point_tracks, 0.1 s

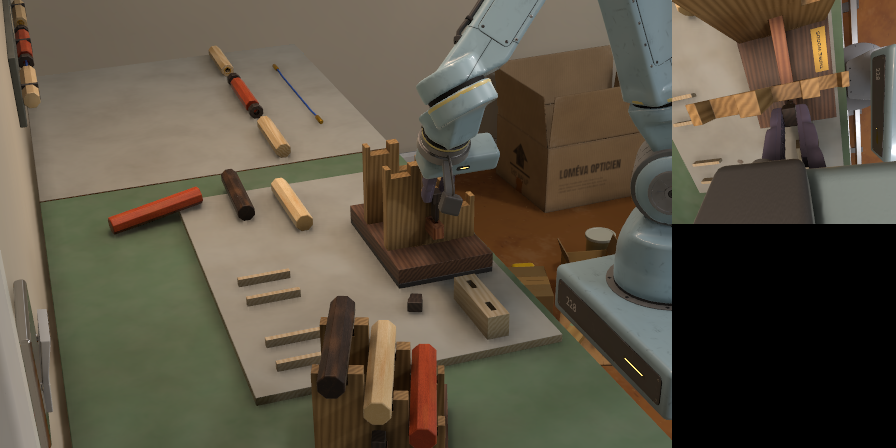R 131 -44 1466, -9 62 78, 96 -16 24, 13. Camera 751, -4 -89 -45
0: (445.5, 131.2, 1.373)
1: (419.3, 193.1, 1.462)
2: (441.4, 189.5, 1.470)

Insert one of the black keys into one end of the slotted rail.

0: (444.6, 134.5, 1.376)
1: (422.8, 195.4, 1.467)
2: (436.4, 193.2, 1.472)
